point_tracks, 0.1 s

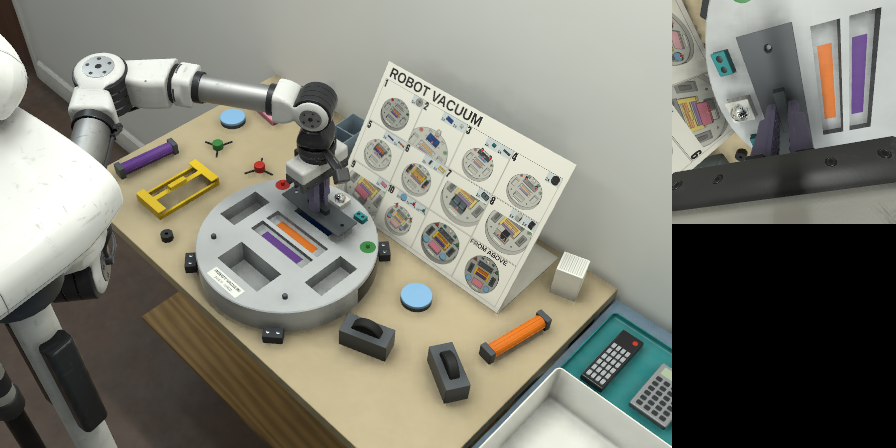R -33 -40 1444, 1 69 72, -72 51 -48, 11. Base. Camera 1906, 0 -70 -72
0: (315.9, 153.3, 1.358)
1: (323.6, 197.9, 1.451)
2: (311.6, 205.9, 1.437)
base: (0.000, 0.000, 0.000)

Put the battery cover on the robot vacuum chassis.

0: (316.2, 154.4, 1.359)
1: (321.8, 200.2, 1.450)
2: (314.0, 205.5, 1.440)
